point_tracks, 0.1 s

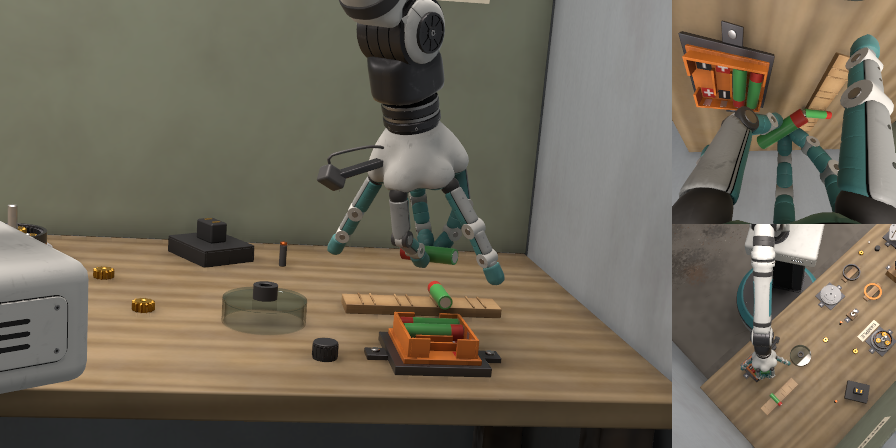R 101 26 1168, 15 88 46, 52 -47 72, 14, tips 0 -16 146, 100 -33 140, 8 12 146, -8 12 146, -93 -31 144. Base. Camera 372, 7 -97 -21
0: (414.8, 147.9, 1.112)
1: (420.0, 254.3, 1.155)
2: (434.1, 239.5, 1.180)
3: (0.000, -0.016, 0.146)
4: (0.100, -0.033, 0.140)
5: (0.008, 0.012, 0.146)
6: (-0.008, 0.012, 0.146)
7: (-0.093, -0.031, 0.144)
base: (0.000, 0.000, 0.000)

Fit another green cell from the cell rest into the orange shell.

0: (428.3, 155.4, 1.086)
1: (431.2, 263.2, 1.130)
2: (435.6, 254.4, 1.147)
3: (0.000, -0.001, 0.137)
4: (0.100, -0.032, 0.140)
5: (0.005, -0.001, 0.139)
6: (-0.005, 0.000, 0.140)
7: (-0.094, -0.031, 0.143)
